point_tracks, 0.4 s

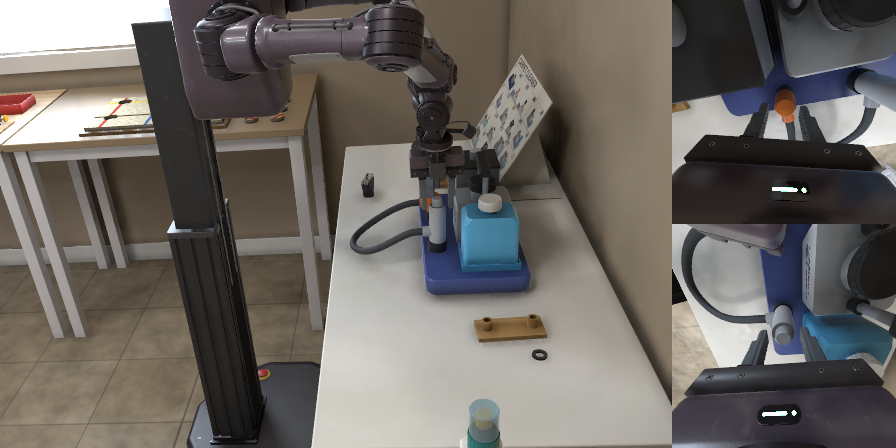R 219 -47 1504, 9 87 49, 99 -6 -9, 46. L 229 -86 1650, 9 87 48, -34 48 -81, 44. Base. Camera 872, -8 -87 -49
0: (435.1, 150.3, 1.446)
1: (421.2, 202.3, 1.507)
2: (451.8, 200.4, 1.502)
10: (430.5, 139.6, 1.593)
11: (428.8, 192.7, 1.625)
12: (434.8, 181.0, 1.676)
base: (0.000, 0.000, 0.000)

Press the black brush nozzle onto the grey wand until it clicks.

0: (433.6, 143.8, 1.364)
1: (418.6, 199.1, 1.425)
2: (451.0, 197.3, 1.419)
10: (412.0, 123.8, 1.632)
11: (405.2, 175.7, 1.668)
12: (422.2, 164.9, 1.712)
